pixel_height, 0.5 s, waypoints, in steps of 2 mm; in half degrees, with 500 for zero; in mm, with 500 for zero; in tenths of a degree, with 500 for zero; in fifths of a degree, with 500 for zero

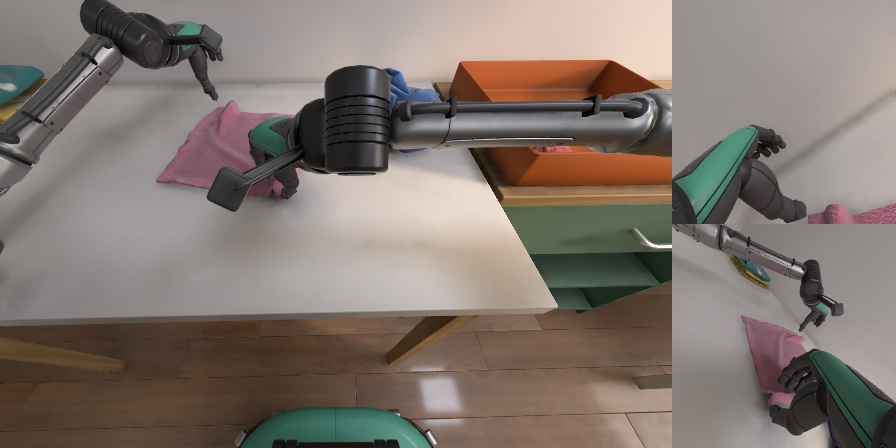R -92 263 279, -16 96 22, -62 -27 74, 31, tips 15 24 124, 21 70 125, 4 70 125, -12 70 121, -27 72 110. L -266 226 575, 0 88 48, 1 48 -88, 80, tips 15 1 124, 21 -94 125, 4 -94 125, -12 -95 121, -27 -94 107. Base. Head 0 32. Camera 1088, 0 80 60, 100 0 0

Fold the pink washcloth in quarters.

R276169423494506496499t500500500i500500500m500500500r500500500l500500500 L212070435491510500465t500481500i500520500m500519500r500520500l499518502 B500500500
